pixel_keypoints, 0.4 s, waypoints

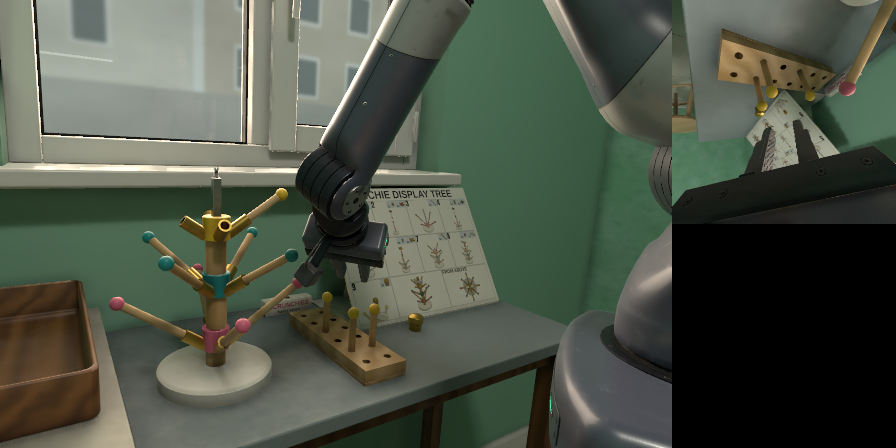R 27 75 700, 13 55 83, -96 -15 25, 27. Camera 357, 5 -98 -17

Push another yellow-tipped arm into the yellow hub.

R504572497529619504501613502
